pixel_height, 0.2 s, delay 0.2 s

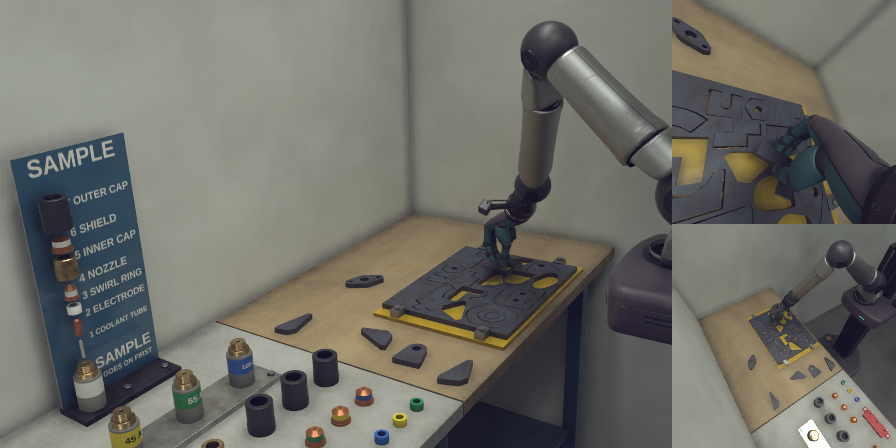R 344 663 1597, 3 100 0, -35 1 94, 16, tips 14 30 124, 24 61 125, 6 61 125, -10 42 56, -22 42 51. Base. Camera 723, -2 33 94, 100 6 0

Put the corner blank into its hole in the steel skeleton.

R464274059499450499485t503528489i498485494m499486494r500500500l501499500 B500500500
